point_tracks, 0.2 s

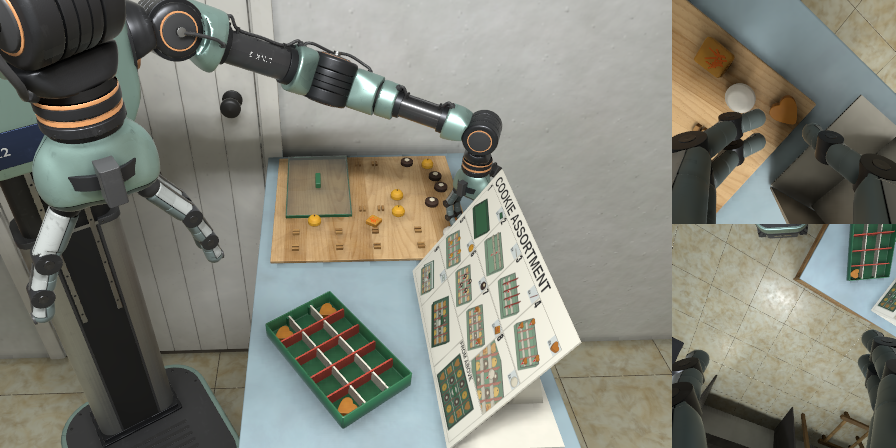R -181 42 521, 0 78 63, 83 -35 43, 126, tips 0 -75 146, 12 74 147, -12 74 147. L 285 5 1296, 0 78 63, 60 50 -62, 31, tips 0 25 145, 12 -24 146, -12 -24 146. Base. Camera 1741, 0 -78 -63
0: (94.0, 154.5, 0.445)
1: (42.4, 304.9, 0.489)
2: (206.1, 240.7, 0.552)
3: (0.000, -0.075, 0.146)
4: (0.012, 0.074, 0.147)
5: (-0.012, 0.074, 0.147)
10: (472.9, 180.3, 1.221)
11: (473.7, 231.4, 1.280)
12: (456.5, 219.7, 1.312)
13: (0.000, 0.025, 0.145)
14: (0.012, -0.024, 0.146)
15: (-0.012, -0.024, 0.146)
base: (0.000, 0.000, 0.000)

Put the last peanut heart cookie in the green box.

0: (93.3, 160.7, 0.445)
1: (41.6, 310.5, 0.488)
2: (205.6, 245.6, 0.551)
10: (473.4, 181.4, 1.219)
11: (474.1, 232.6, 1.278)
12: (456.9, 220.8, 1.310)
14: (0.012, -0.023, 0.147)
